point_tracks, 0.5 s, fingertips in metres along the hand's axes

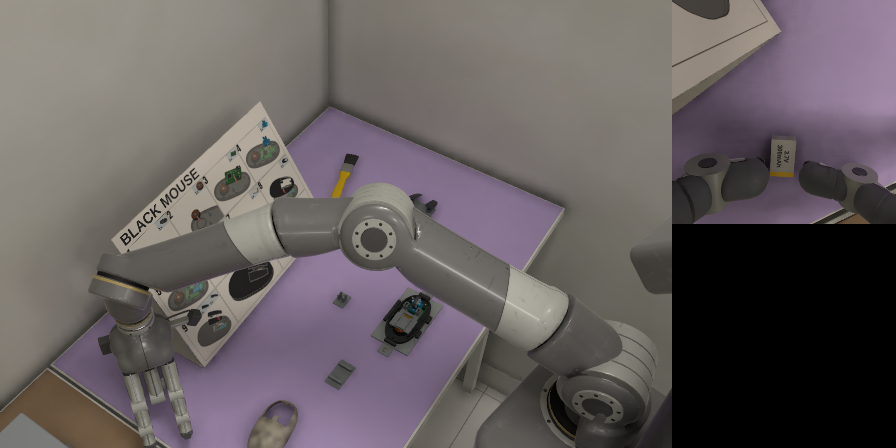R -319 274 1371, 0 68 73, 35 69 -64, 19, tips 0 -22 158, 30 123 158, 0 20 160, -30 125 157. Base. Camera 1220, 0 -68 -74
0: (141.1, 339.8, 1.283)
1: (151.3, 369.7, 1.383)
2: (155.7, 387.7, 1.359)
3 thumb: (0.000, -0.022, 0.158)
4 index: (0.030, 0.123, 0.158)
5 middle: (0.000, 0.020, 0.160)
6 ring: (-0.030, 0.125, 0.157)
base: (0.000, 0.000, 0.000)

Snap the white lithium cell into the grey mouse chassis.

0: (141.6, 342.8, 1.288)
1: (151.7, 372.4, 1.388)
2: (156.0, 390.4, 1.364)
4 index: (0.030, 0.126, 0.157)
6 ring: (-0.030, 0.124, 0.157)
